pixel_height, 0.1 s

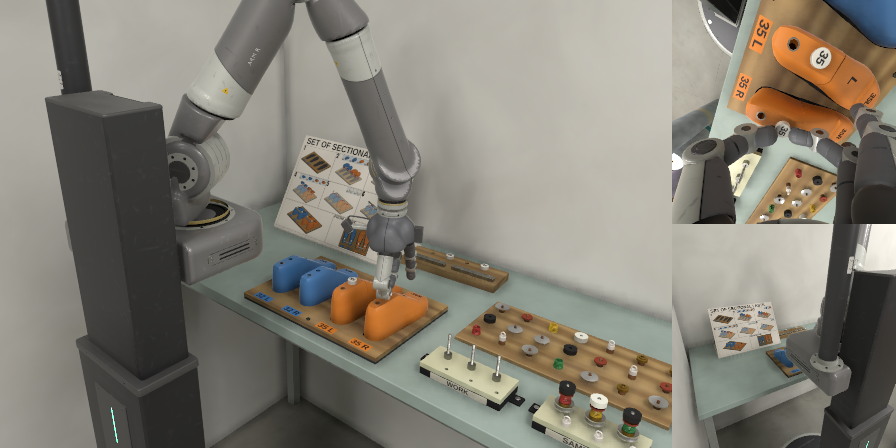R 114 601 1091, 0 100 0, 31 0 95, 13, tips 0 -20 158, 30 95 176, 0 16 160, -30 97 176. Base. Camera 709, 0 38 92, 100 -1 0

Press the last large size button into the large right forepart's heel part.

R387291104500500500487t500505498i500500500m500492496r500500500 B500500500
